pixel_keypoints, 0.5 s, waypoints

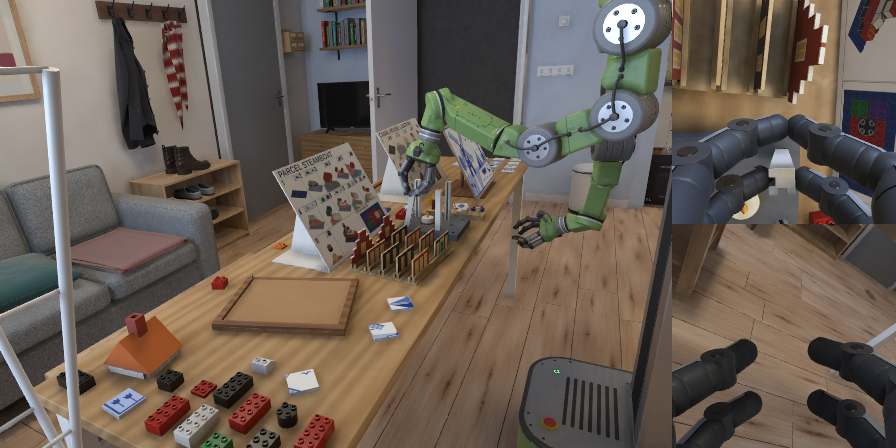R 675 40 1662, -64 23 74, 32 -79 52, 29, tips 18 -23 147, 18 22 147, -18 22 147, -18 -22 147. L 221 -96 1312, -25 92 31, -85 -36 37, 0, tips 19 8 146, 18 -5 146, -18 -15 147, -18 13 147. Base. Camera 1278, -7 -94 -34

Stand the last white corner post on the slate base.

R712504500680525498681505502t500500500i500500500m500500500r500500500 L579384536567443517573445516t500497499i500503499m500506498r500494498 B500500500
